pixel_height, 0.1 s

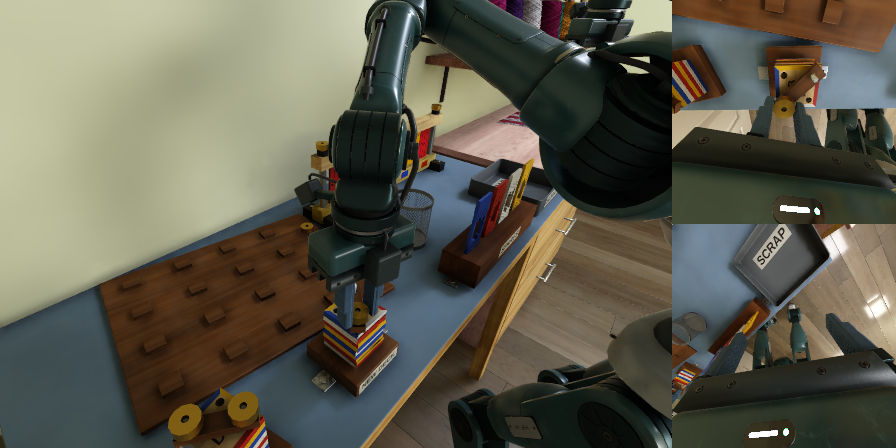R 517 138 782, 0 100 0, 96 0 29, 110. L 32 318 306, 0 100 0, 84 0 55, 28. Base. Camera 439, 1 53 84, 100 -2 0

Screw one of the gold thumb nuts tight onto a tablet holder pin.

L357309121500508500488 B500500500
